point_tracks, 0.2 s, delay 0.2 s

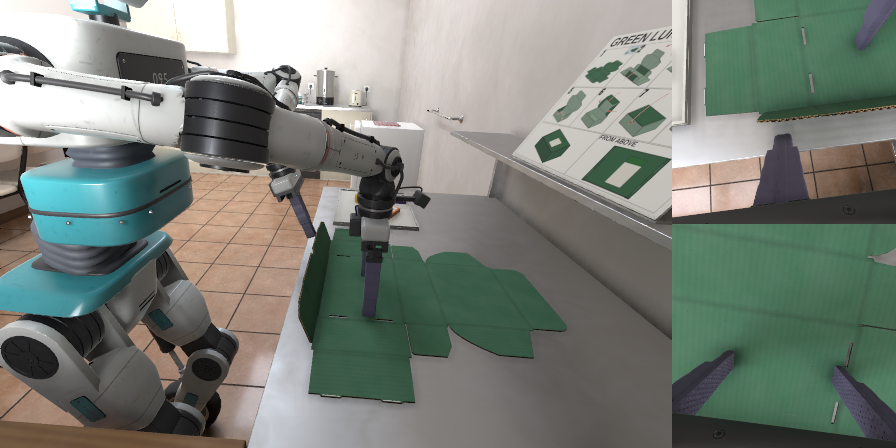R 65 132 676, -4 92 39, -6 39 -92, 127. L -67 22 863, 35 87 35, -4 39 -92, 0. Camera 398, 5 -92 -39
0: (371.7, 234.5, 0.629)
1: (365.8, 269.2, 0.744)
2: (367.9, 310.7, 0.609)
10: (291.1, 189.6, 0.821)
11: (308.9, 232.9, 0.854)
12: (309.8, 229.7, 0.872)

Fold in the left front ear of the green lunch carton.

0: (370.4, 241.3, 0.634)
1: (364.1, 274.7, 0.749)
2: (366.6, 317.2, 0.613)
10: (299.3, 189.8, 0.823)
11: (316.7, 233.1, 0.856)
12: (317.5, 229.9, 0.874)
